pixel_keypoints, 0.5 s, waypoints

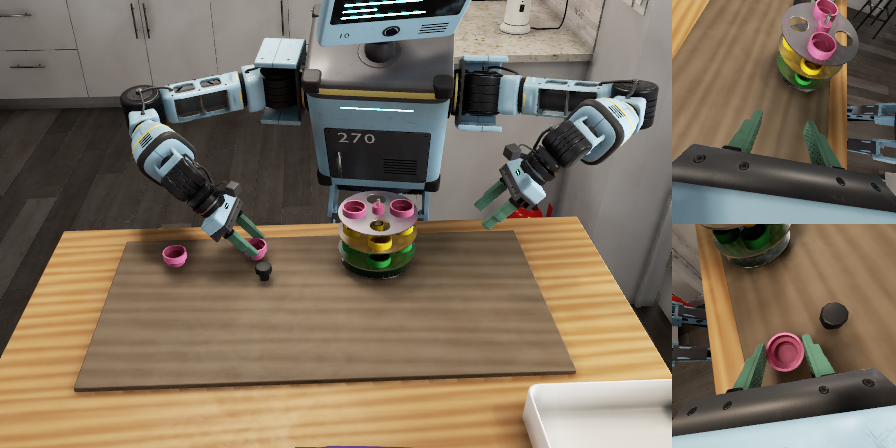R -178 43 1473, 67 65 36, -13 58 -80, 49. L 305 -22 1372, -66 63 40, -5 -58 82, 58. Base. Camera 920, -1 -82 -57

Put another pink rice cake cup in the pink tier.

R411418488453468479443491483 B500500500
